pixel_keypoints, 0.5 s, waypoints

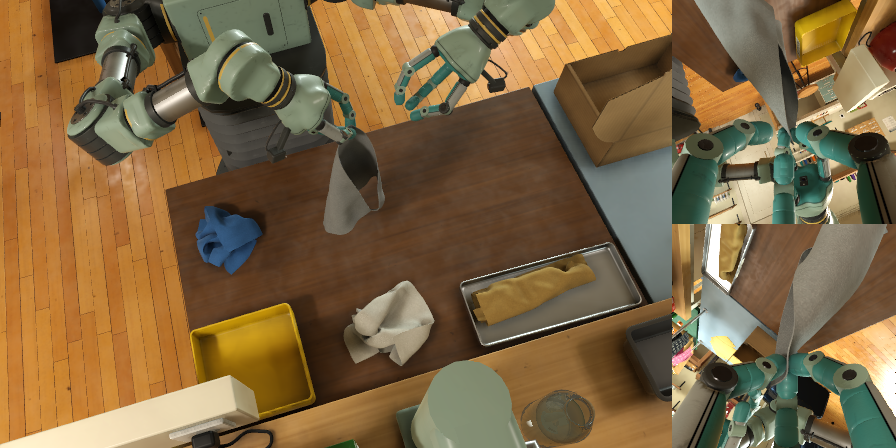R 20 -158 942, 66 26 70, -33 -74 59, 0, tips 0 -6 145, 8 7 146, -5 6 145. L 126 -200 934, -66 61 44, 47 79 -39, 24, tips 0 20 147, 17 -9 147, -18 -10 147. Base. Camera 1953, -7 -41 -91

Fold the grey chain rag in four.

R466313489518362491515353488t500510494i495493496m503495498 L621244494572336495561312493t500500499i501500500m500500500 B500500500
